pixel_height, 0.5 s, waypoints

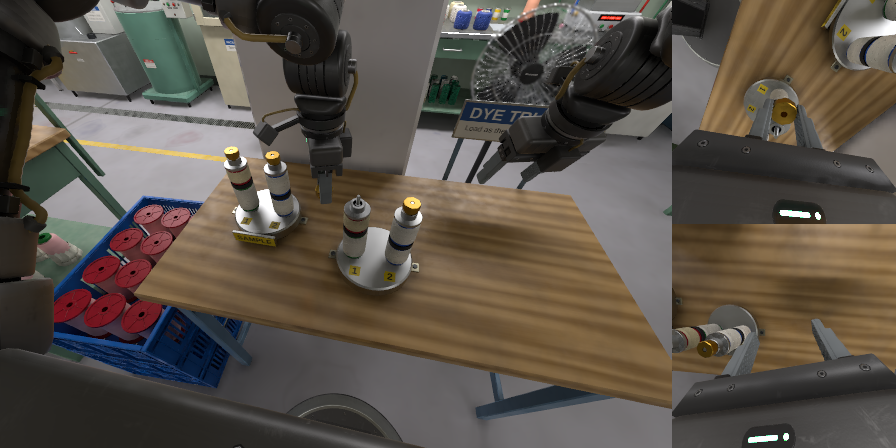R 307 286 368, -3 94 34, 100 0 7, 74. L -22 314 360, 0 100 0, -15 0 99, 30. Base. Head 11 49. Camera 559, 0 75 66, 100 0 0

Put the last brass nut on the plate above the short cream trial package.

R505174273 L357168283500424500470 B500500500
